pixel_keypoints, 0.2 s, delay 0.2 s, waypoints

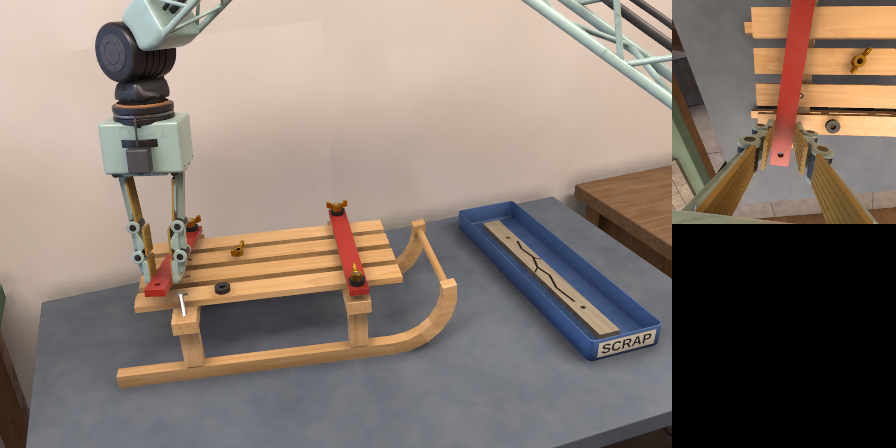R -279 68 1101, 3 94 33, 100 -3 -2, 31. Base. Camera 764, -5 -88 -47

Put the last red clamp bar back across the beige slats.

R333452500337559499350557502 B500500500
